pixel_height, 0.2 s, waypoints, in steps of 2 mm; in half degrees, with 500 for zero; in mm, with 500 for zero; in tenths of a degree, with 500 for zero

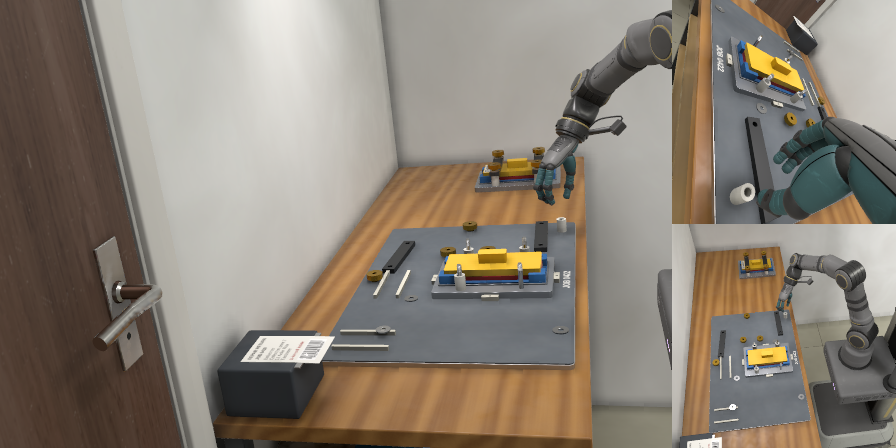R 369 494 1493, -1 100 0, -88 -1 -47, 29, tips 12 19 105, 18 61 106, 4 60 105. Base. Camera 1338, -4 31 95, 99 14 0

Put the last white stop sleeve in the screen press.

R559195422500498499499t500499500i500500500m500500500 B500500500
